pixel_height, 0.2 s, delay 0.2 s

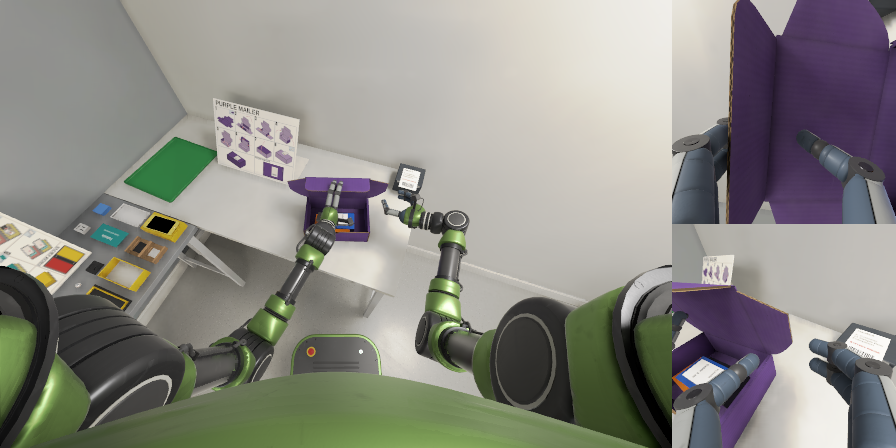R 211 724 526, -42 34 84, 90 0 44, 54, tips 0 -36 145, 12 35 147, -12 35 147. L 4 689 538, 23 -10 97, 0 99 11, 43, tips 0 22 142, 12 -39 147, -12 -37 146. Base. Head 0 60. Camera 906, 0 87 50, 100 0 0

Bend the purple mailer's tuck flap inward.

R392198182500500500501t500500500i500500500m500501500 L335193177500500500524t500520504i500497500m500494500 B500500500
